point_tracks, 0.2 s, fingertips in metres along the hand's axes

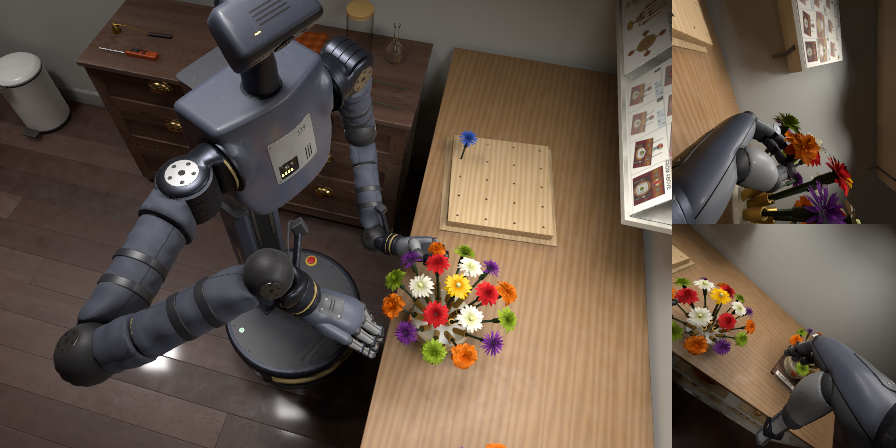R 11 181 878, 1 54 84, 98 16 -11, 96, tips 15 -12 123, 21 106 124, 4 106 125, -13 107 122, -28 104 102. L 250 91 1264, 22 43 -88, -97 18 -16, 4, tips 15 -38 123, 23 -58 124, 6 -57 124, -10 -43 56, -22 -42 51. Base. Camera 2076, -1 -54 -84
0: (341.3, 298.0, 0.777)
1: (308.7, 320.5, 0.885)
2: (374.1, 332.7, 0.872)
3 thumb: (0.015, -0.012, 0.123)
4 index: (0.021, 0.106, 0.124)
5 middle: (0.004, 0.106, 0.125)
6 ring: (-0.013, 0.107, 0.122)
7 little: (-0.028, 0.104, 0.102)
10: (417.3, 237.6, 1.370)
11: (430.3, 260.1, 1.263)
12: (439.2, 258.3, 1.266)
13 thumb: (0.015, -0.038, 0.123)
14 index: (0.023, -0.058, 0.124)
15 middle: (0.006, -0.057, 0.124)
16 ring: (-0.010, -0.043, 0.056)
17 little: (-0.022, -0.042, 0.051)
base: (0.000, 0.000, 0.000)

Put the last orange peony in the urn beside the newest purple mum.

0: (341.4, 298.0, 0.777)
1: (308.8, 320.4, 0.885)
2: (374.1, 332.7, 0.872)
10: (417.3, 237.5, 1.370)
11: (431.0, 260.0, 1.263)
12: (438.4, 258.4, 1.266)
13 thumb: (0.016, -0.045, 0.121)
14 index: (0.022, -0.054, 0.123)
15 middle: (0.006, -0.053, 0.123)
17 little: (-0.021, -0.041, 0.052)
